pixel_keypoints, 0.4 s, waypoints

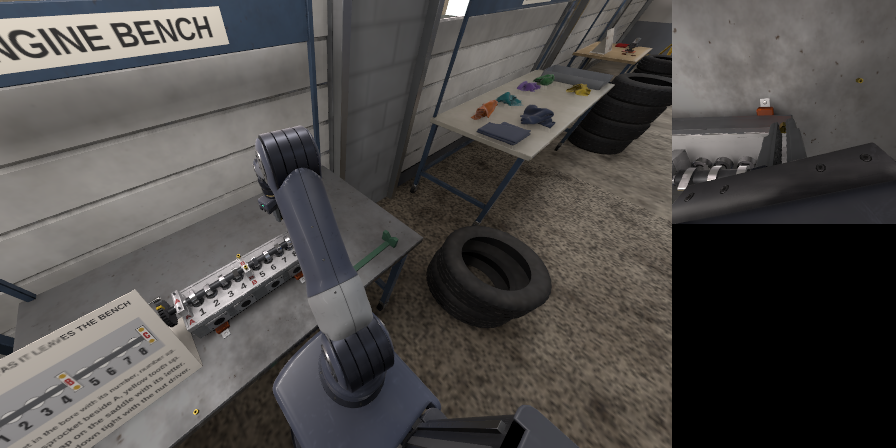R -214 -26 860, -1 67 75, 58 -61 55, 9. Base. Head -40 48. Camera 778, 0 -67 -74

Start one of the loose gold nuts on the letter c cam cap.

R446450387452493401452487397 E501500
